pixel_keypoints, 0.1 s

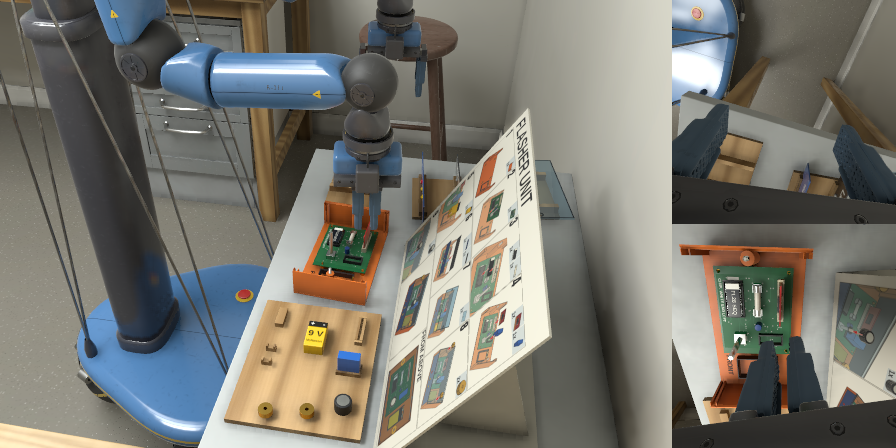R 46 -9 990, 1 78 62, 100 2 -4, 12. L 106 -263 1263, 0 78 62, 100 3 -3, 94. Base. Camera 695, 0 -79 -62

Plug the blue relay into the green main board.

R528416454511524451540516462 L557206500583297500524295500 B500500500
